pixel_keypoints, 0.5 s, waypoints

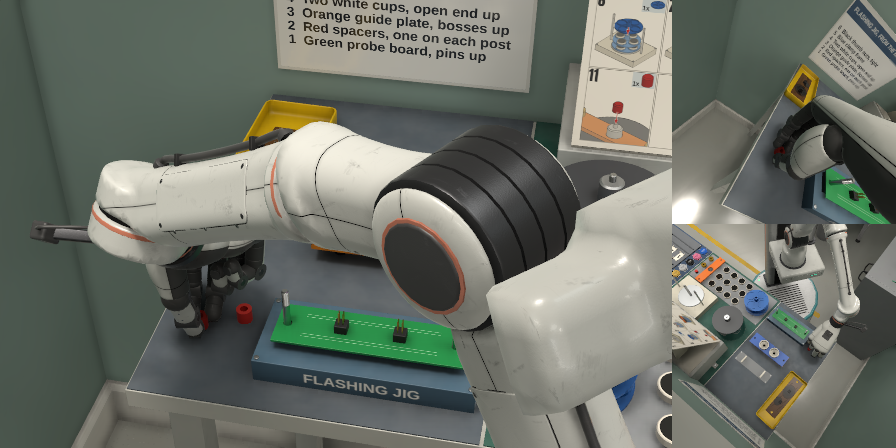R -155 100 1262, 3 77 64, 22 -63 75, 7, tips 22 51 176, 34 79 178, 9 80 178, -14 57 90, -30 56 81. Base. Camera 892, -3 -77 -63

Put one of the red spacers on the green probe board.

R348424457357565462363547458t500508498i499497499m500496499r500501492l500502495 B500500500
